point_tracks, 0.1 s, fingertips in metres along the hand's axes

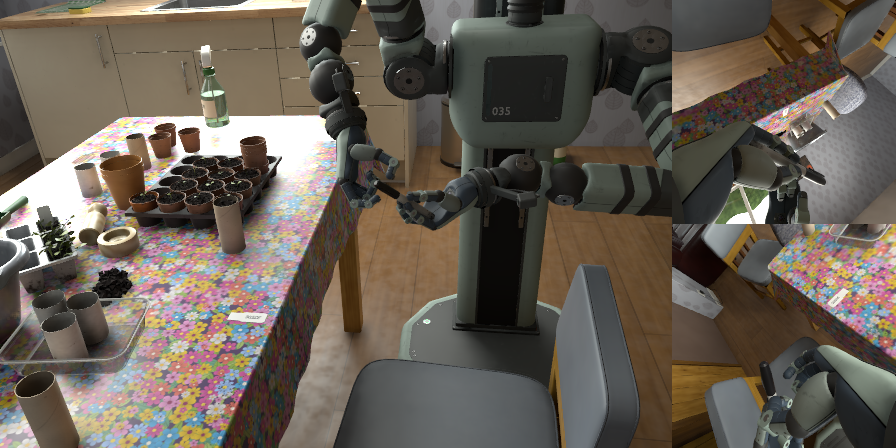R 77 -50 851, 79 52 -32, -52 85 9, 16, tips 14 19 90, 14 59 92, 5 37 62, -9 34 55. L 110 -34 862, -79 -21 -57, 51 -75 -43, 2, tips 12 -32 105, 20 -44 105, 5 -48 106, -9 -36 49. Camera 548, -7 -87 -48
0: (323.4, 149.8, 0.890)
1: (393.8, 178.7, 0.849)
2: (380.8, 199.6, 0.853)
3 thumb: (0.014, 0.019, 0.090)
4 index: (0.014, 0.059, 0.092)
5 middle: (0.005, 0.037, 0.062)
6 ring: (-0.009, 0.034, 0.055)
10: (462.7, 217.8, 0.931)
11: (413.2, 194.8, 0.857)
12: (404.9, 206.0, 0.867)
13 thumb: (0.012, -0.032, 0.105)
14 index: (0.020, -0.044, 0.105)
15 middle: (0.005, -0.048, 0.106)
16 ring: (-0.009, -0.036, 0.049)

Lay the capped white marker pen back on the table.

0: (329.2, 153.6, 0.889)
1: (399.6, 181.4, 0.845)
2: (386.7, 202.5, 0.849)
4 index: (0.014, 0.059, 0.091)
6 ring: (-0.009, 0.034, 0.056)
10: (462.9, 217.9, 0.931)
11: (413.0, 195.4, 0.858)
12: (405.5, 205.7, 0.866)
13 thumb: (0.013, -0.040, 0.102)
14 index: (0.019, -0.041, 0.104)
15 middle: (0.005, -0.043, 0.104)
